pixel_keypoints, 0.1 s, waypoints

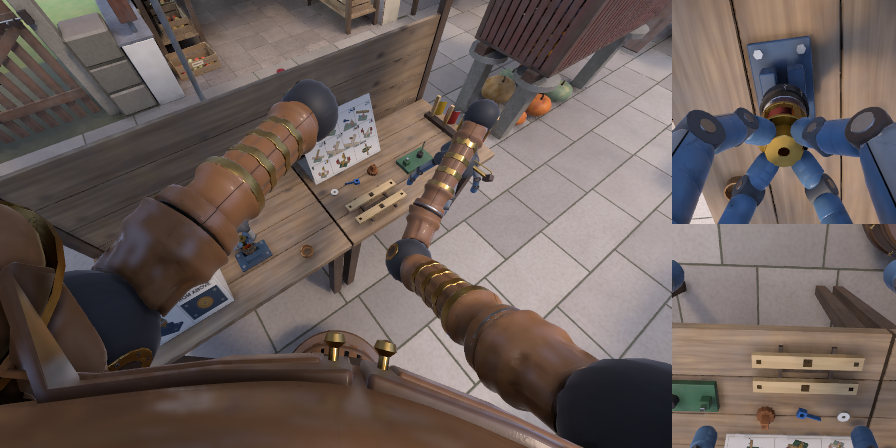R 371 -137 908, 0 49 87, -99 -13 8, 195, tips 0 -110 179, 109 0 179, 0 109 179, -109 0 179. L -357 55 982, 0 49 87, -95 -27 15, 23, tips 0 22 178, 22 -1 178, -2 -21 178, -21 1 178. Base. Camera 1056, 0 -49 -87

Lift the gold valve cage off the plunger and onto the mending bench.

R618405500635446500573435500t500500500m500500500 L391491475401514477407517479t500474484i464504475m505537474r536496474 B500500500
